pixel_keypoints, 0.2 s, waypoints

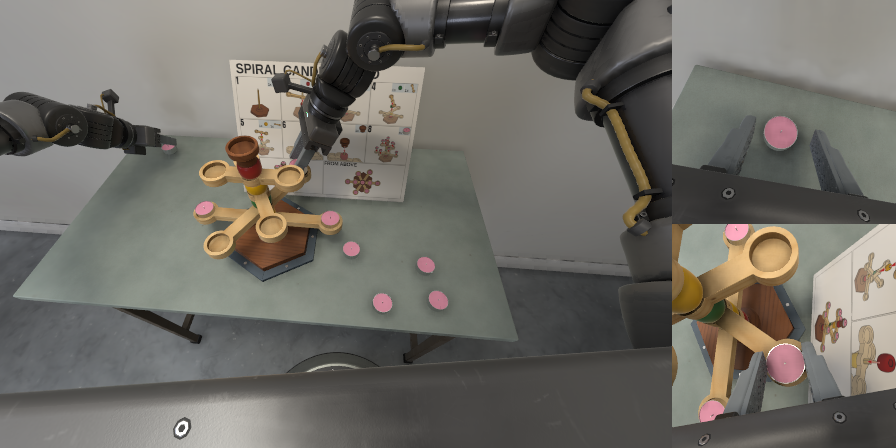R -82 -132 549, -49 57 66, -18 -81 56, 36. L -504 -239 750, 6 -18 98, 100 7 -5, 56. Base. Head -4 55. Camera 1268, 0 -57 -82

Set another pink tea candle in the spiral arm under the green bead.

R487342518462415535461406498 L298371537343380532319378531 B500500500 E501500
